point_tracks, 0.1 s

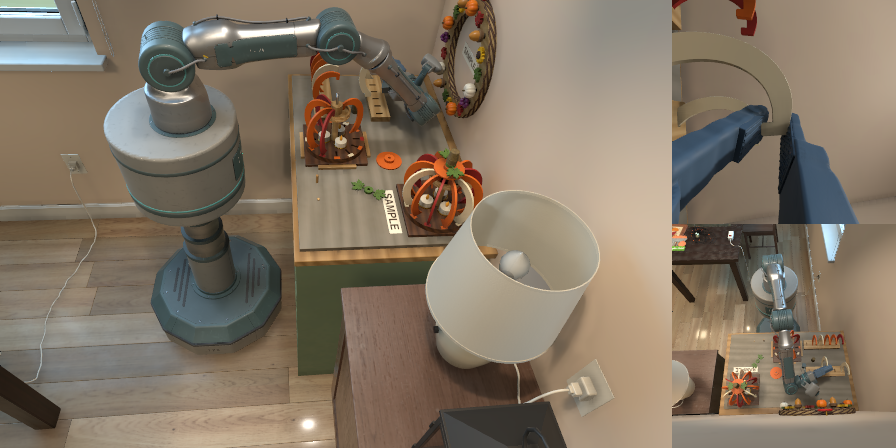R 162 -547 1426, -42 -80 42, 38 -58 -73, 17. Base. Camera 1755, 6 -63 -77
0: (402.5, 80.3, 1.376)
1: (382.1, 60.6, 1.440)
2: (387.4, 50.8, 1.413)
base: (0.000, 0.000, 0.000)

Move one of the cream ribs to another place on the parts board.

0: (404.0, 80.5, 1.377)
1: (384.2, 59.8, 1.438)
2: (388.4, 52.1, 1.417)
